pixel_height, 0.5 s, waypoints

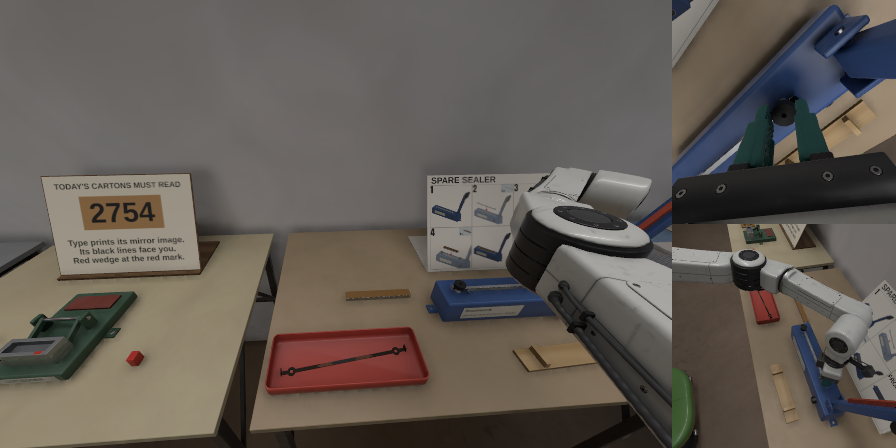R 534 409 394, 0 100 0, 87 0 -50, 26. Base. Camera 515, 0 54 84, 100 0 0

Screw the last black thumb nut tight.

R552276107500486500515
